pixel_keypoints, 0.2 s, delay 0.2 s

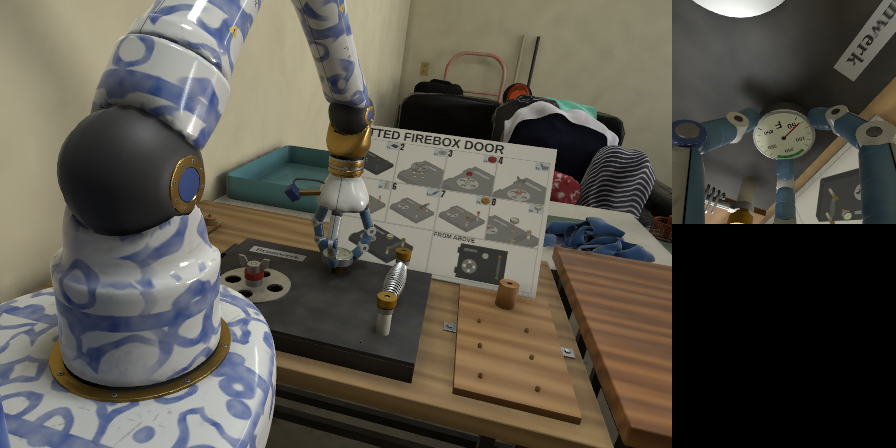R 3 52 865, -9 93 36, 24 -33 91, 49, tips 0 -32 146, 27 16 146, -28 18 146. Camera 414, 9 -93 -35

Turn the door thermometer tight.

R507447498487544523515540474t500515495i482489492m516484492
